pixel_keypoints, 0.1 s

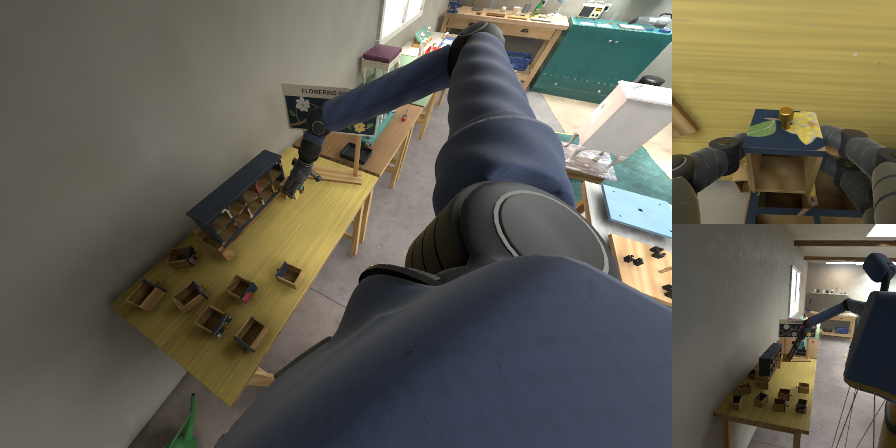R -180 -167 1006, -35 39 85, -50 69 -52, 65, tips 0 -44 176, 15 43 178, -15 43 178. Base. Camera 863, 0 -60 -80

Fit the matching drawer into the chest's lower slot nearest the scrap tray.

R463419500462436496453450503t500514497i500489498m500487498 B500500500
